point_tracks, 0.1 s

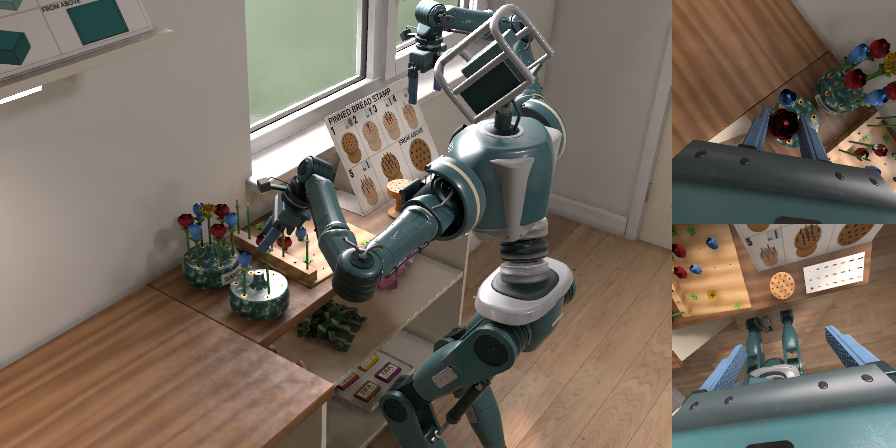R 232 -342 2212, -1 86 51, 61 -40 69, 110. L -162 38 1909, -56 71 42, -4 -53 85, 38. Base. Camera 1229, 1 -86 -51
0: (427.5, 47.0, 2.151)
1: (410.7, 99.0, 2.167)
2: (437.4, 84.3, 2.257)
10: (291.8, 201.3, 1.859)
11: (263.1, 232.9, 1.933)
12: (262.3, 247.2, 1.884)
base: (0.000, 0.000, 0.000)

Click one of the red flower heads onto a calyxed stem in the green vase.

0: (427.3, 47.0, 2.150)
1: (410.6, 99.0, 2.167)
2: (437.3, 84.3, 2.257)
10: (293.0, 203.7, 1.860)
11: (263.2, 235.5, 1.930)
12: (262.6, 247.5, 1.890)
